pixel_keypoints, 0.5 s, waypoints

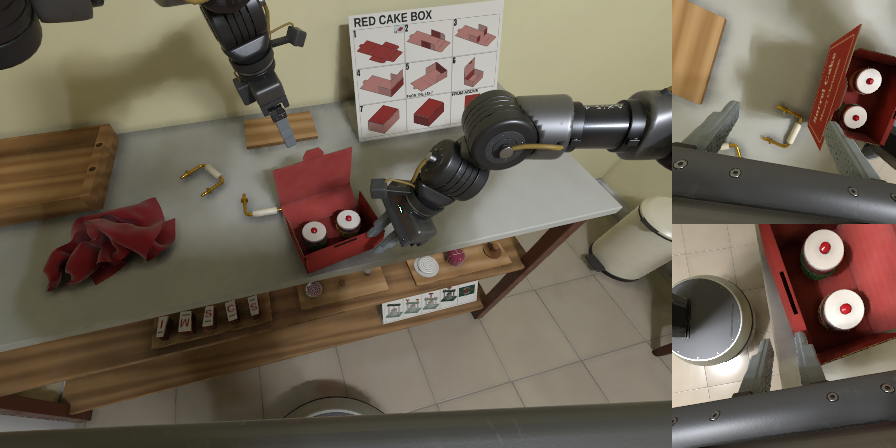R 80 31 617, -45 53 72, -28 -85 45, 25. L -109 -198 621, 16 46 88, 41 78 -48, 95. Base. Camera 588, 0 -59 -81

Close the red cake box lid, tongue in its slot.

R580472505546538506539511503 L425268503 B500500500
